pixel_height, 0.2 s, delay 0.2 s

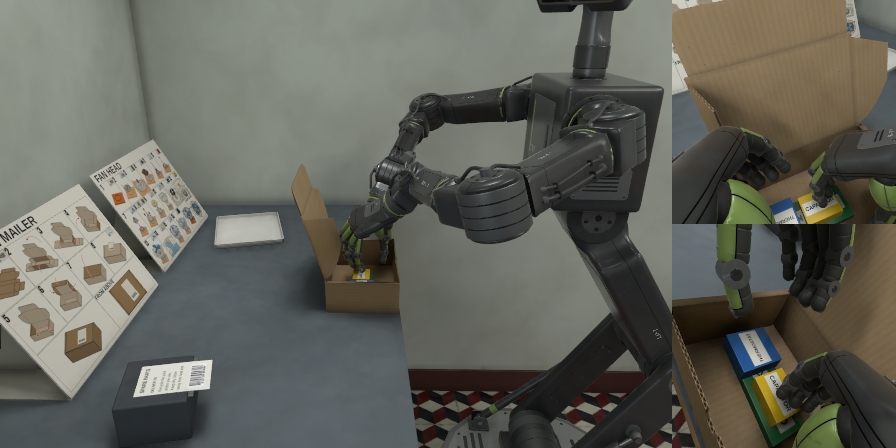R 77 551 1157, 14 98 -12, -84 5 -54, 49, tips 15 15 124, 21 80 126, 4 78 124, -13 82 122, -27 82 109. L 67 460 1082, 8 88 47, 99 -2 -12, 55, tips 15 -12 125, 21 -82 126, 4 -83 125, -12 -84 122, -27 -84 110. Base. Camera 605, -1 36 93, 100 2 0

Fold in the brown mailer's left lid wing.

R373268035502500494511t500500500i500500500m497521503r501500500 L375242132478527502481t500490499i500506499m500505500r500503500l500502499 B500500500
